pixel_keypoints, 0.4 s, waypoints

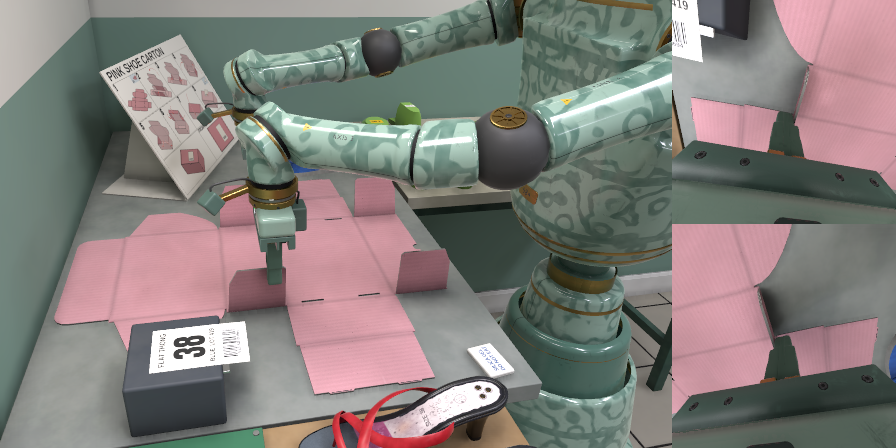R -158 -78 1095, -2 88 47, -22 -47 86, 0. L -90 74 820, -3 88 47, -21 -47 86, 0. Base. Camera 534, 3 -88 -47

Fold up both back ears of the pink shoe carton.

R429379470423472468422466468 L444458574435557564436567565
